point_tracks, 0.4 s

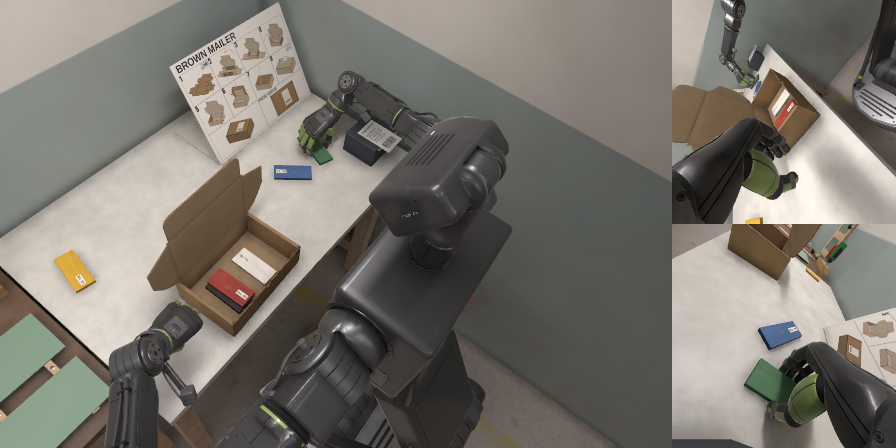R -56 -229 1430, -13 55 82, -80 43 -42, 42, tips 16 17 124, 21 74 125, 4 74 125, -13 74 122, -27 73 109. L -324 231 974, -39 33 86, -58 63 -51, 30, tips 15 -24 124, 21 -69 125, 4 -69 126, -13 -70 122, -28 -72 109. Base. Camera 1883, 13 -54 -83
0: (320.8, 118.9, 1.331)
1: (324.8, 144.1, 1.443)
2: (308.0, 151.5, 1.417)
3: (0.016, 0.017, 0.124)
4: (0.021, 0.074, 0.125)
5: (0.004, 0.074, 0.125)
6: (-0.013, 0.074, 0.122)
7: (-0.027, 0.073, 0.109)
10: (185.7, 326.1, 0.871)
11: (169.7, 343.6, 0.961)
12: (187.9, 325.5, 0.986)
13: (0.015, -0.024, 0.124)
14: (0.021, -0.069, 0.125)
15: (0.004, -0.069, 0.126)
16: (-0.013, -0.070, 0.122)
17: (-0.028, -0.072, 0.109)
base: (0.000, 0.000, 0.000)

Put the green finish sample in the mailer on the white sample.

0: (323.5, 99.4, 1.271)
1: (325.2, 128.2, 1.380)
2: (311.9, 133.7, 1.360)
3: (0.016, 0.044, 0.117)
4: (0.021, 0.056, 0.121)
5: (0.004, 0.064, 0.123)
6: (-0.012, 0.069, 0.121)
7: (-0.027, 0.070, 0.109)
10: (185.7, 326.2, 0.870)
11: (169.8, 343.6, 0.961)
12: (187.9, 325.6, 0.986)
14: (0.021, -0.070, 0.125)
16: (-0.013, -0.070, 0.121)
